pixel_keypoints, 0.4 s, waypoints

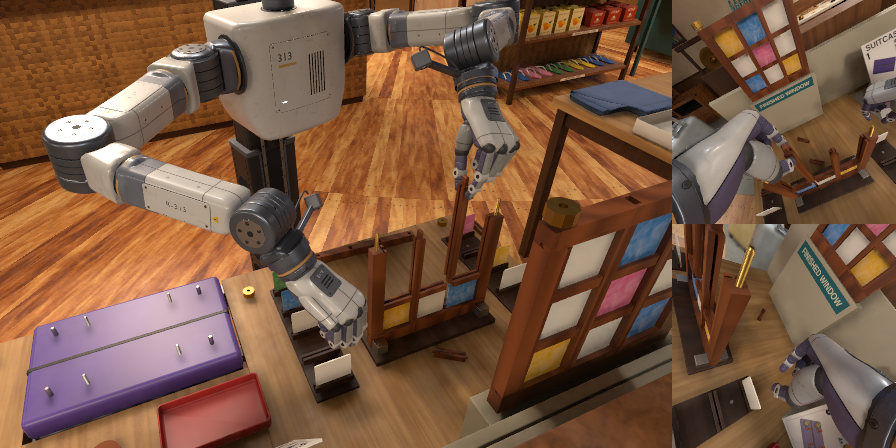R 7 170 717, 2 80 60, 89 26 -38, 9, tips 15 29 125, 15 64 126, 6 43 74, -10 40 66, -22 40 59. L 207 -58 739, -18 87 45, -39 -48 78, 5, tips 15 -32 124, 16 -58 126, 6 -45 63, -10 -43 56, -22 -41 51. Base. Camera 719, -3 -80 -60

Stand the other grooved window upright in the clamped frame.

R502578500496659499511667501t500500500i500499500m500500500r500500499l500500500 L651347513624452510632460515t501492498i501508497m500500500r500500500l500500501 B500500500
